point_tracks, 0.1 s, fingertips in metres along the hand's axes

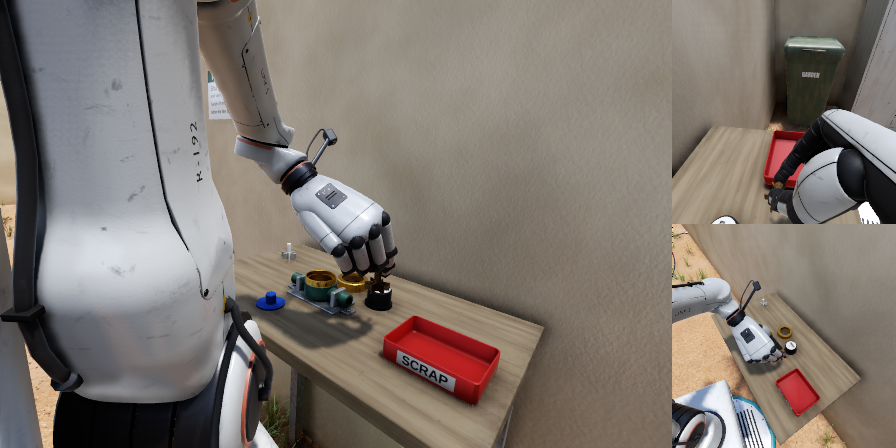R 74 76 566, 36 77 53, 63 22 -75, 0, tips 21 51 176, 23 79 178, 9 62 91, -14 59 81, -31 59 73. Camera 1099, 6 -97 -22
0: (354.3, 212.9, 0.503)
1: (372.5, 263.8, 0.574)
2: (380.6, 267.4, 0.559)
3 thumb: (0.021, 0.051, 0.176)
4 index: (0.023, 0.079, 0.178)
5 middle: (0.009, 0.062, 0.091)
6 ring: (-0.014, 0.059, 0.081)
7 little: (-0.031, 0.059, 0.073)

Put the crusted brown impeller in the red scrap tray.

0: (371.7, 220.4, 0.481)
1: (394.0, 274.6, 0.543)
2: (401.7, 278.9, 0.526)
3 thumb: (0.023, 0.062, 0.173)
4 index: (0.025, 0.069, 0.174)
5 middle: (0.009, 0.063, 0.090)
6 ring: (-0.014, 0.061, 0.079)
7 little: (-0.030, 0.059, 0.073)
